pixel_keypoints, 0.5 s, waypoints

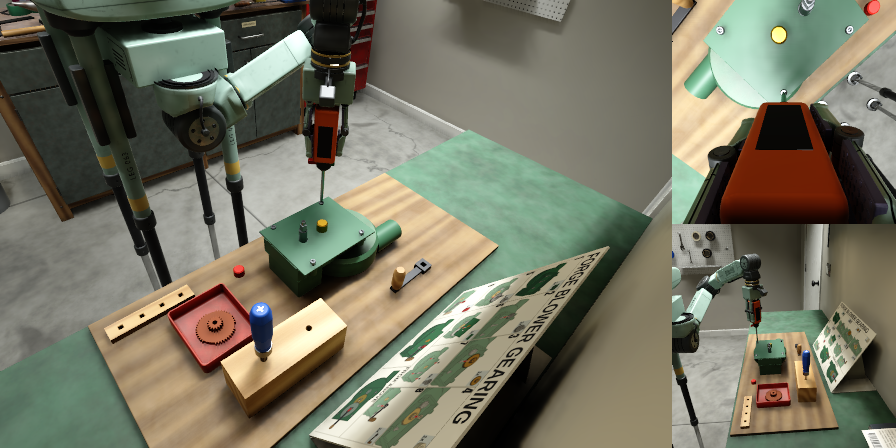R -21 -149 712, -8 74 67, -100 -8 -2, 42. Camera 623, 8 -73 -68

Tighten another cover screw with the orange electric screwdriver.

R492295509502389508475385509
